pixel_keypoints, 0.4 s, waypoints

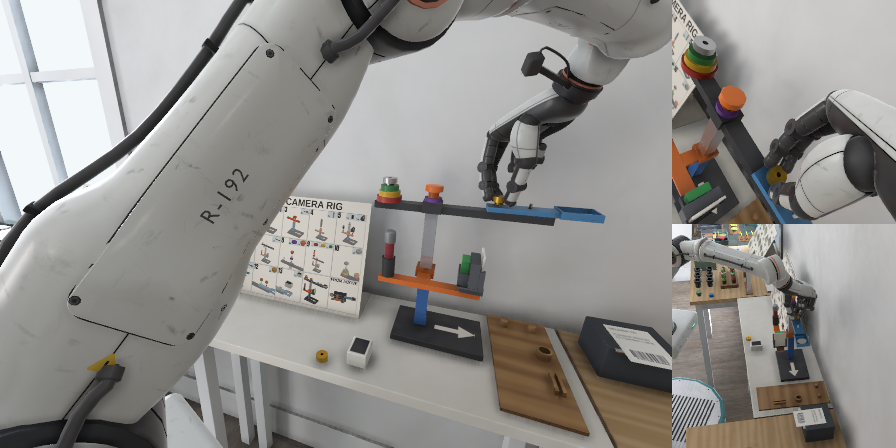R 327 -61 589, -4 95 32, -15 -32 94, 13, tips 16 49 177, 39 81 178, 15 86 178, -14 59 87, -31 57 79. Camera 481, 1 -95 -31

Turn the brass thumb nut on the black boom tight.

R678358500668455511660451490t513516495i490497497m492487498r500500499l501500500
